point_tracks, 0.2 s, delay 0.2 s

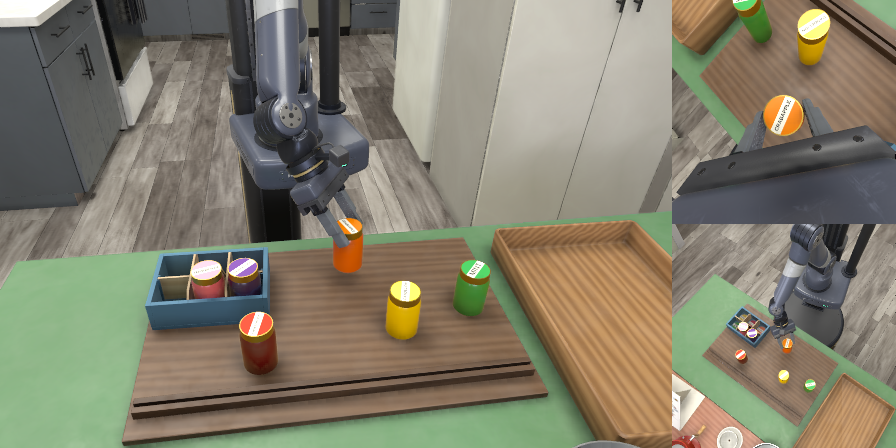R 21 11 894, 50 80 32, -39 54 -74, 53. Base. Camera 662, 0 -81 -58
0: (312.0, 172.1, 0.855)
1: (354.8, 217.9, 0.921)
2: (339.2, 240.9, 0.867)
base: (0.000, 0.000, 0.000)

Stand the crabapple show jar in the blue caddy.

0: (256.0, 153.0, 0.838)
1: (301.8, 206.2, 0.891)
2: (279.9, 224.4, 0.846)
